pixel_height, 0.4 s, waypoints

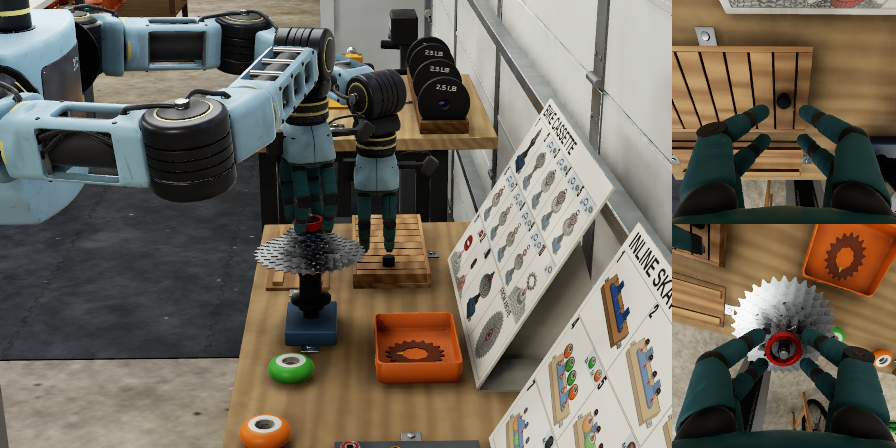R -45 514 1407, 0 100 0, 27 0 -96, 37, tips 19 -26 131, 19 26 131, -19 26 131, -19 -26 131. L 51 611 1579, 0 100 0, -1 0 -100, 30, tips 19 23 131, 19 -23 131, -19 -23 131, -19 23 131. Base. Camera 682, -1 35 94, 100 2 0

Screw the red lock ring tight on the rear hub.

R308215169500371500501i500500500m500500500r500500500 L375236071500500500499t500500499i500500500m500499500r500500500 B500500500
